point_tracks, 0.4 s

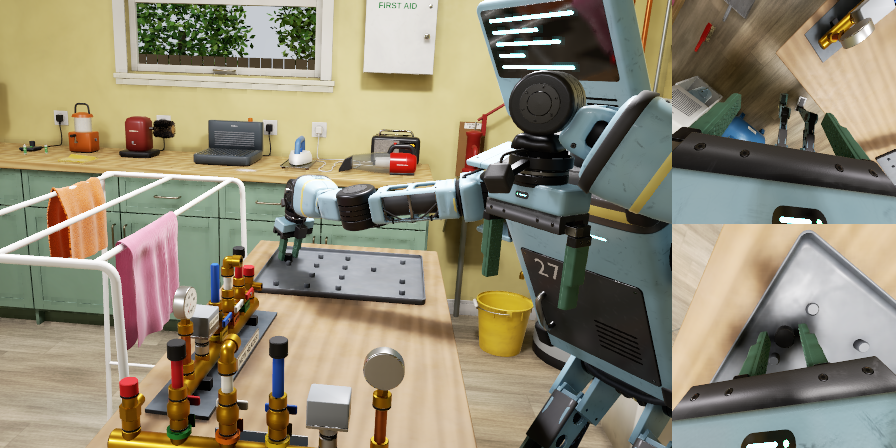R -142 91 1773, -20 88 42, 75 -14 64, 40. L 227 68 707, -3 97 25, -49 -23 84, 110. Base. Camera 556, 4 -97 -25
0: (294.4, 217.7, 1.722)
1: (279.3, 255.2, 1.754)
2: (295.4, 251.7, 1.792)
10: (537.5, 180.6, 0.678)
11: (487.0, 264.2, 0.762)
12: (570.7, 298.6, 0.653)
base: (0.000, 0.000, 0.000)

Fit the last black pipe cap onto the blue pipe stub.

0: (294.3, 218.3, 1.722)
1: (279.3, 255.7, 1.754)
2: (295.4, 252.3, 1.793)
10: (537.4, 180.7, 0.678)
11: (487.0, 264.3, 0.762)
12: (570.8, 298.6, 0.653)
